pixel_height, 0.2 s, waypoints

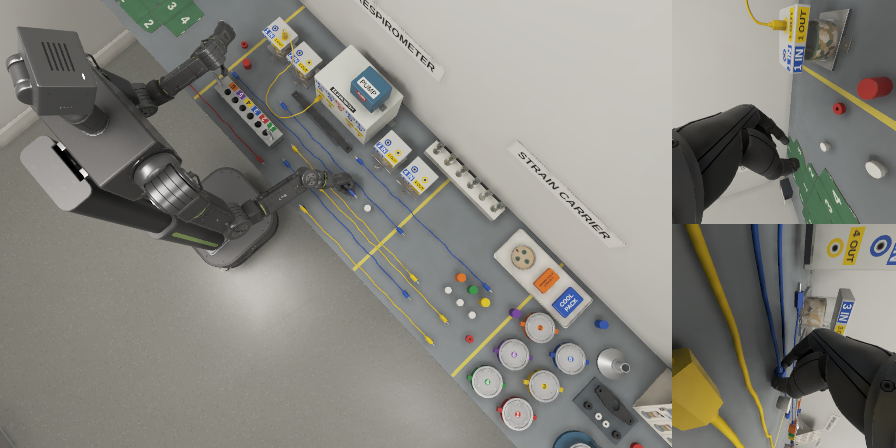R 54 1418 321, 52 67 -54, 72 0 69, 2, tips 12 29 104, 13 52 105, 5 37 57, -8 34 51, -17 33 47. L -409 1269 857, -50 67 55, -73 1 -68, 12, tips 12 -22 104, 13 -57 106, 6 -37 62, -8 -34 55, -18 -33 50. Base. Camera 1428, 0 99 14, 100 0 0

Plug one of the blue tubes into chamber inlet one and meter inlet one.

R349187031500500500498t501510497i503488496m500500497r500500498l500500498 L221034159500500500501t500499500i500500500m500500500r500501500l500500500 B500500500
